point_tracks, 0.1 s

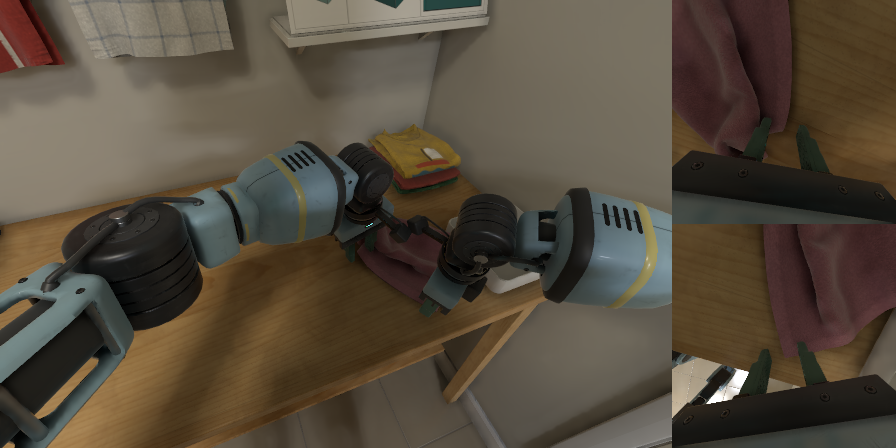R 171 134 560, -7 60 79, 60 -61 52, 37. L 48 53 641, 4 62 78, -85 44 -31, 36. Base. Head 0 45. Camera 521, 0 -71 -71
0: (457.3, 265.0, 0.465)
1: (424.4, 311.0, 0.545)
2: (438.7, 287.4, 0.575)
10: (360.3, 210.1, 0.548)
11: (347.3, 255.5, 0.633)
12: (370.2, 242.6, 0.650)
base: (0.000, 0.000, 0.000)
head: (-0.001, 0.784)

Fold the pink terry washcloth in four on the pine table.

0: (455.5, 268.7, 0.472)
1: (423.3, 313.5, 0.553)
2: (437.5, 290.0, 0.582)
10: (360.4, 214.3, 0.554)
11: (347.5, 258.5, 0.640)
12: (370.2, 245.7, 0.657)
